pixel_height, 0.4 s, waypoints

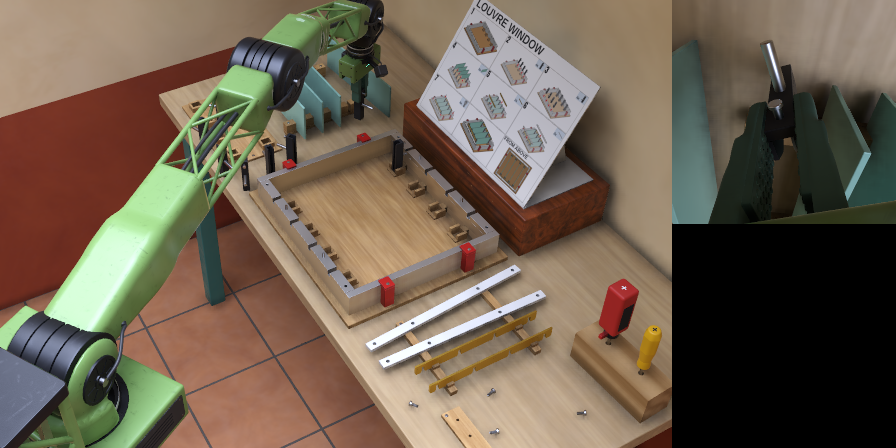R 49 1426 1952, 0 100 0, -60 0 -80, 15. Base. Camera 1493, 0 69 73, 100 1 0

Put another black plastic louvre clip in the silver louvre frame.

R362075148500493500485
